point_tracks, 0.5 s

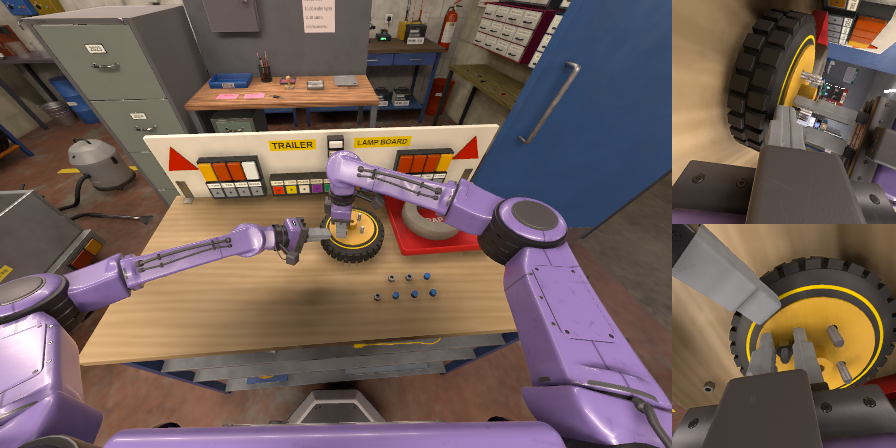R 17 18 651, 0 67 74, 11 -74 67, 22. L -31 28 650, 85 -5 53, 33 -74 -59, 0. Base. Head -1 48. Camera 569, 0 -67 -74
0: (341.7, 198.0, 0.562)
1: (340.1, 234.7, 0.637)
2: (341.4, 223.7, 0.665)
10: (284.5, 235.9, 0.587)
11: (325.5, 230.3, 0.644)
12: (323.4, 235.2, 0.656)
base: (0.000, 0.000, 0.000)
head: (-0.014, 0.839)

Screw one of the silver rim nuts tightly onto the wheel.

0: (343.5, 200.2, 0.558)
1: (349.2, 233.3, 0.642)
2: (335.6, 229.1, 0.653)
10: (285.0, 236.7, 0.590)
11: (325.6, 231.6, 0.649)
12: (323.5, 236.4, 0.660)
